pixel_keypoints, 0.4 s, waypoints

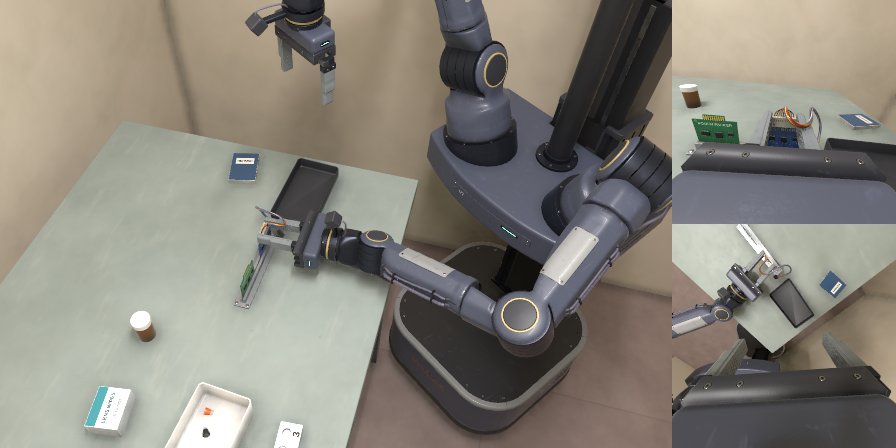R -53 -258 1110, 0 63 78, -62 -61 50, 110. L -139 14 1252, -96 -19 19, 27 -75 61, 33. Camera 1050, 0 -63 -78

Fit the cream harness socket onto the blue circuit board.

R467196500 L488530505435502505428527510
